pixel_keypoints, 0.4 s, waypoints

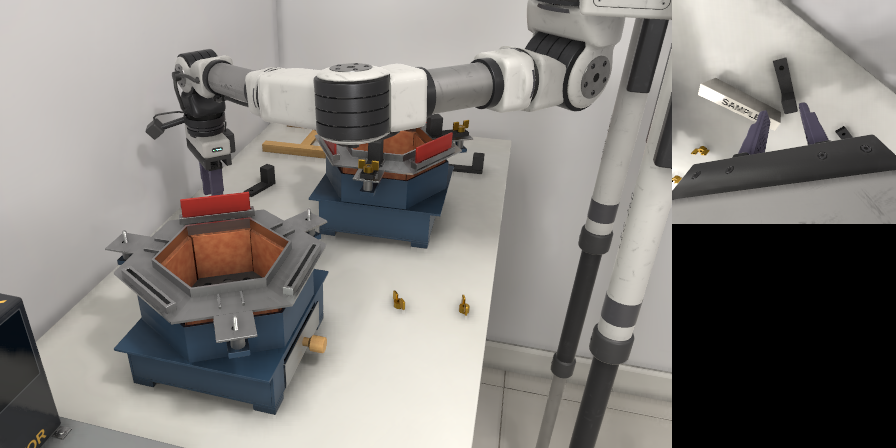R -223 -56 1133, 0 87 50, -46 -44 77, 42. Base. Camera 1369, 0 -87 -50

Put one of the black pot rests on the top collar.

R371366512383468511372448511 B500500500
